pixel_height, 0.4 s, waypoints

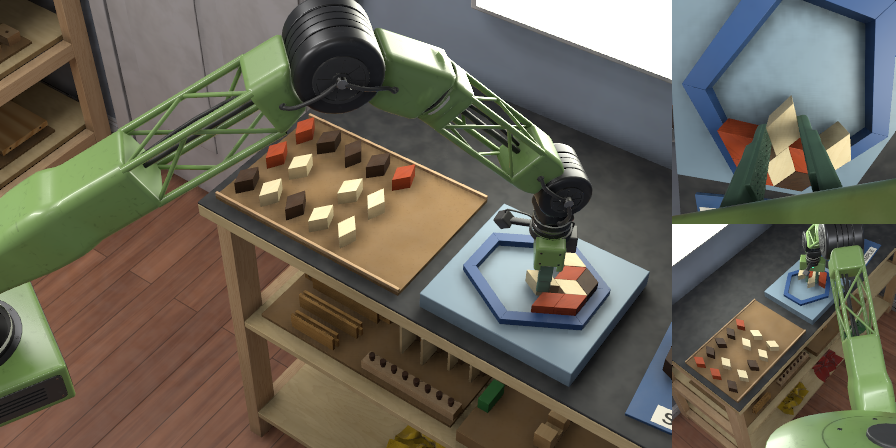R 302 1425 1279, 0 100 2, 13 -2 99, 31. Base. Camera 1485, -3 70 71, 100 4 0

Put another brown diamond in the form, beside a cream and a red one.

R541281059500500500515 B500500500
